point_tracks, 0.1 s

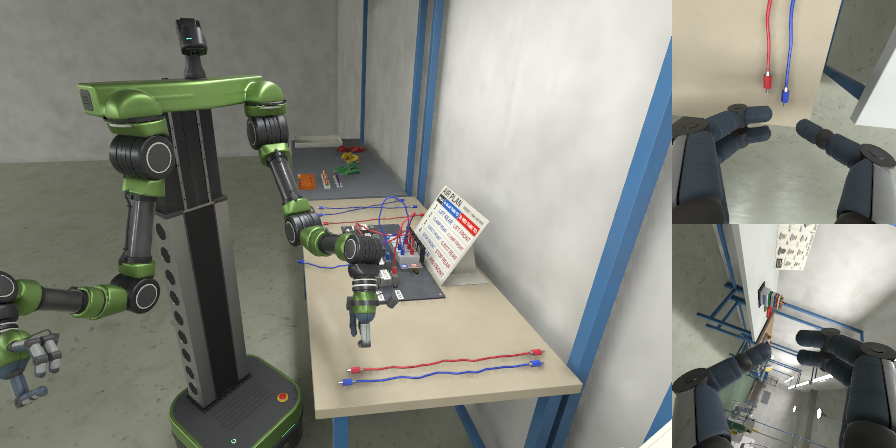R -505 278 666, 87 34 -36, 32 -94 -11, 24, tips 0 -21 130, 12 20 130, -12 20 131. L 60 296 967, -7 90 42, 12 43 -90, 23, tips 0 21 129, 12 -20 131, -12 -20 131. Base. Camera 804, 0 -91 -40
0: (7.9, 350.7, 0.709)
1: (43.7, 393.2, 0.669)
2: (49.5, 370.7, 0.664)
3: (0.000, -0.021, 0.130)
4: (0.012, 0.020, 0.130)
5: (-0.012, 0.020, 0.131)
10: (363.2, 301.0, 0.916)
11: (360.1, 345.9, 0.947)
12: (357.1, 333.9, 0.986)
13: (0.000, 0.021, 0.129)
14: (0.012, -0.020, 0.131)
15: (-0.012, -0.020, 0.131)
base: (0.000, 0.000, 0.000)

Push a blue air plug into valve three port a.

0: (7.7, 351.3, 0.709)
1: (43.4, 393.9, 0.668)
2: (49.3, 371.2, 0.663)
3: (0.000, -0.022, 0.129)
5: (-0.012, 0.020, 0.130)
10: (363.1, 305.6, 0.921)
11: (360.0, 350.0, 0.952)
12: (357.1, 337.9, 0.991)
13: (0.000, 0.021, 0.130)
15: (-0.012, -0.020, 0.130)
